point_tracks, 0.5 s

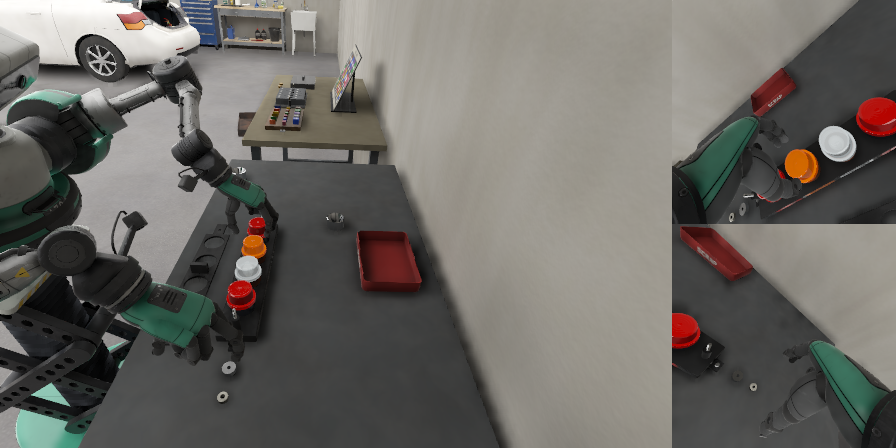R -205 186 503, -5 84 55, 100 3 5, 96, tips 15 -12 123, 23 104 125, 6 102 126, -10 40 66, -22 39 59. L -199 14 796, -5 81 59, -100 -3 -4, 58, tips 15 -10 124, 23 -83 125, 6 -83 126, -10 -41 66, -21 -39 60. Base. Camera 596, 5 -81 -58
0: (181.6, 289.0, 0.437)
1: (157.8, 347.5, 0.500)
2: (237.1, 348.1, 0.505)
3: (0.015, -0.012, 0.123)
4: (0.023, 0.104, 0.125)
5: (0.006, 0.102, 0.126)
6: (-0.010, 0.040, 0.066)
7: (-0.022, 0.039, 0.059)
10: (245.3, 184.3, 0.725)
11: (233.9, 228.3, 0.794)
12: (267.2, 229.3, 0.797)
13: (0.015, -0.010, 0.124)
14: (0.023, -0.083, 0.125)
15: (0.006, -0.083, 0.126)
16: (-0.010, -0.041, 0.066)
17: (-0.021, -0.039, 0.060)
base: (0.000, 0.000, 0.000)

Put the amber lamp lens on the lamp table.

3: (0.015, -0.009, 0.124)
4: (0.023, 0.103, 0.125)
5: (0.007, 0.103, 0.125)
7: (-0.021, 0.039, 0.059)
10: (245.8, 191.4, 0.736)
11: (234.6, 234.2, 0.805)
12: (267.3, 235.2, 0.808)
14: (0.023, -0.084, 0.125)
16: (-0.010, -0.041, 0.067)
